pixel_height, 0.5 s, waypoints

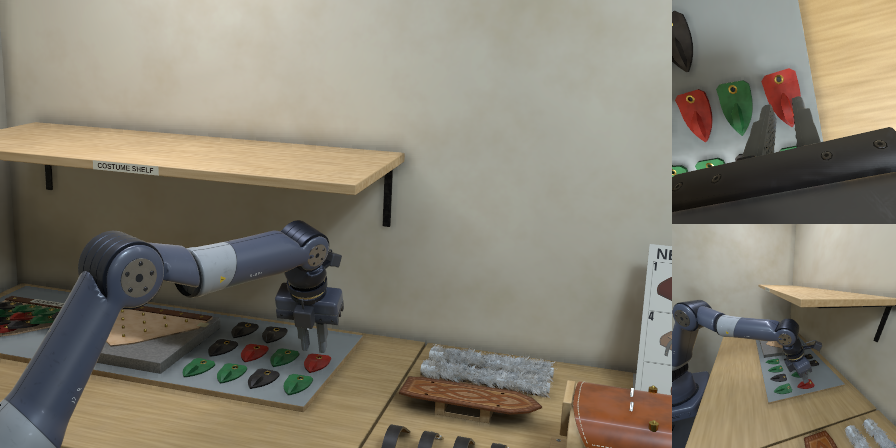R -23 625 1525, 9 93 36, 97 0 -25, 21. Base. Camera 684, 1 25 97, 100 -3 0

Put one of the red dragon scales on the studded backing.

R312359029500500500500 B500500500
